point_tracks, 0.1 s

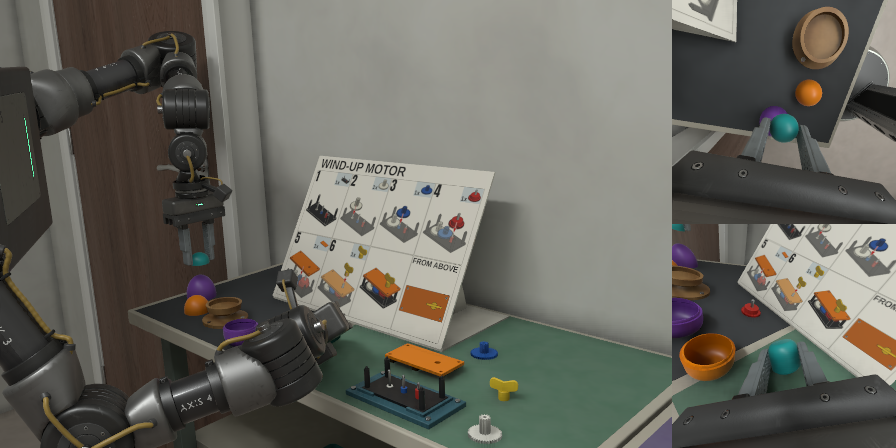R -17 171 1152, 21 9 97, 83 -54 -13, 37. L -270 63 1414, 6 97 23, -75 19 -63, 38. Camera 1271, -6 -97 -23
0: (306.0, 334.2, 1.035)
1: (309.7, 339.3, 1.155)
2: (339.3, 320.5, 1.148)
10: (191.6, 195.2, 1.386)
11: (184.8, 258.3, 1.396)
12: (210.4, 251.8, 1.432)

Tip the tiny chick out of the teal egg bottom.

0: (305.4, 324.2, 1.036)
1: (310.9, 336.4, 1.153)
2: (334.0, 316.1, 1.152)
10: (191.6, 195.2, 1.386)
11: (186.2, 257.9, 1.397)
12: (209.1, 252.1, 1.430)
